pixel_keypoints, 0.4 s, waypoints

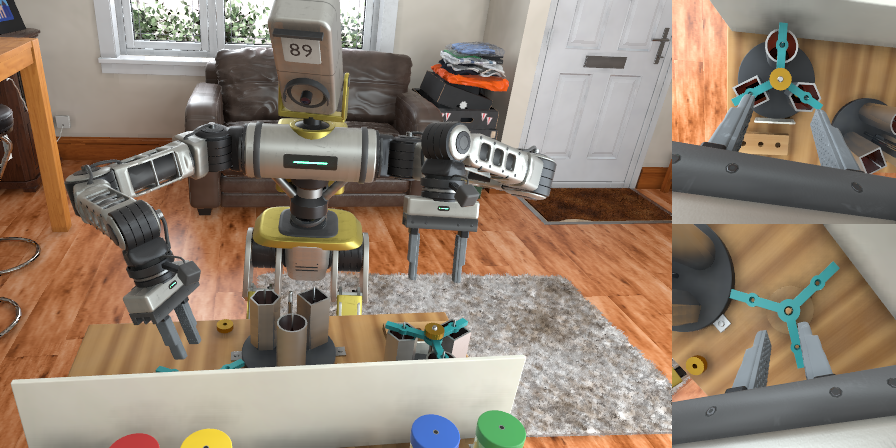R -238 190 862, 27 90 33, -34 41 -84, 29. L 158 79 873, -6 99 12, -100 -6 -2, 60. Base. Camera 675, 6 -89 -45

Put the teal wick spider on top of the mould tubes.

R315586496353669497336698496 L603461500
